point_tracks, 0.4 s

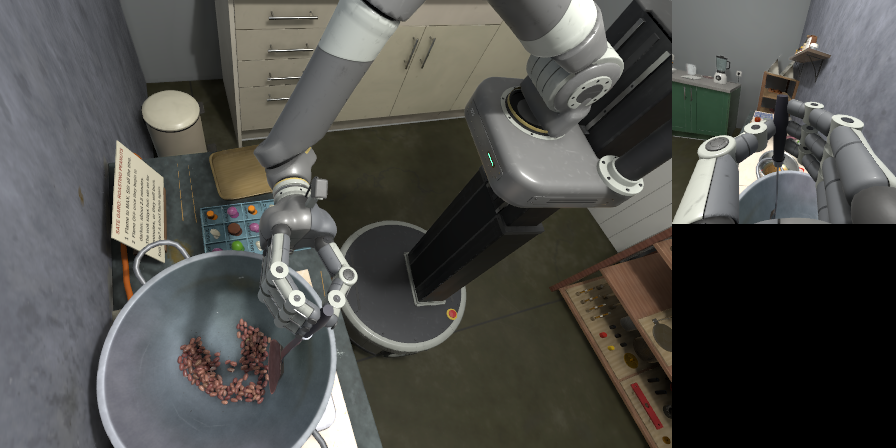R -31 117 484, 20 84 -50, -91 -3 -40, 9, tips 0 -22 175, 30 12 178, 0 11 178, -30 11 177. Base. Camera 950, 18 -48 -86
0: (298.0, 233.5, 0.544)
1: (321.8, 311.2, 0.490)
2: (300.7, 312.8, 0.478)
3: (0.000, -0.022, 0.175)
4: (0.030, 0.012, 0.178)
5: (0.000, 0.011, 0.178)
6: (-0.030, 0.011, 0.177)
base: (0.000, 0.000, 0.000)

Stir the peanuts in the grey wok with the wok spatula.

0: (308.8, 238.6, 0.551)
1: (333.1, 309.5, 0.478)
2: (318.4, 310.6, 0.471)
3: (0.000, 0.007, 0.161)
4: (0.030, -0.004, 0.171)
5: (0.000, -0.006, 0.170)
6: (-0.030, -0.004, 0.171)
